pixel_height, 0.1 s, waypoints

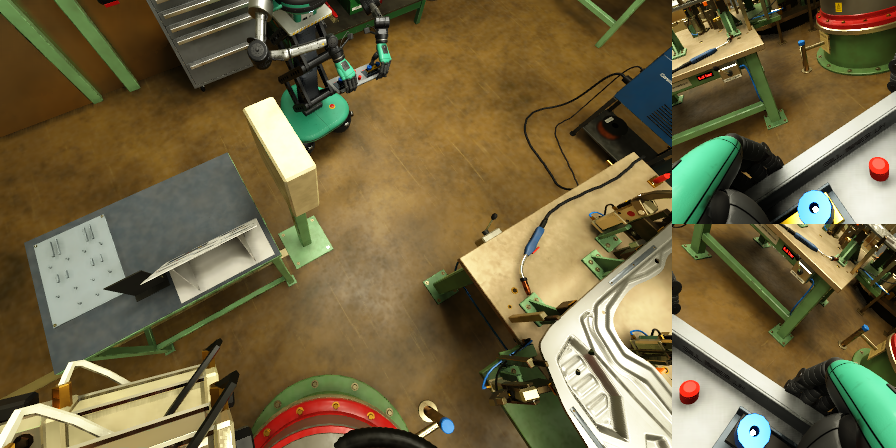R 84 1175 1188, 1 100 7, 69 4 -73, 54, tips 15 11 124, 21 87 127, 4 72 125, -13 78 121, -27 83 109. L 225 1202 1295, -30 94 -18, -51 0 86, 53, tips 15 -9 124, 20 -82 125, 4 -72 125, -13 -72 121, -27 -88 110. Base. Camera 1415, 2 94 35, 100 -2 0

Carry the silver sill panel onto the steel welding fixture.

R347083243501501500486t500534493i500494501m500482494r500501500l500498500 L373072216500501500485t499464493i499520498m501509498r500505499l499499499 B501551499
